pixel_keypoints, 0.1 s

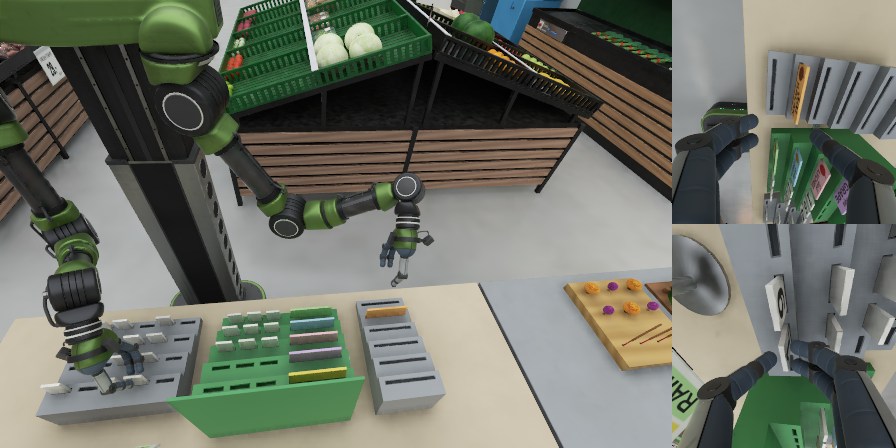R -462 341 707, 22 76 62, -8 -61 78, 15, tips 0 -16 145, 12 15 147, -12 15 147. L 152 132 872, -20 80 57, 15 60 -79, 56, tips 0 37 145, 12 -36 147, -12 -35 146. Base. Camera 1730, 5 -69 -72

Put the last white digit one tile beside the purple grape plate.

R261688515295736518300719509t500504500i500495500m500495500 L567520500557587496550555503t500500500i500500500m500500500 B500500500
